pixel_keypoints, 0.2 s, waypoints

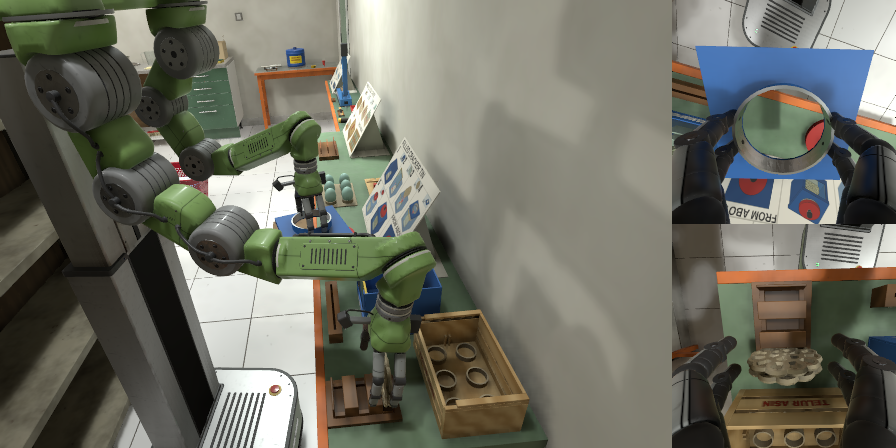R 79 272 739, -11 86 50, -7 -51 86, 106, tips 18 -61 147, 18 61 147, -18 61 147, -18 -61 147. L -67 -11 1094, 6 86 50, -32 -46 83, 96, tips 18 55 147, 18 -57 148, -18 -57 148, -18 55 148. Base. Camera 699, -6 -86 -51

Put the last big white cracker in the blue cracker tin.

R551654513546764520536689504t500507501i500489502m500489502r500511502 L470433500470480495480506506t499464497i502548494m502548494r502457495 B500500500
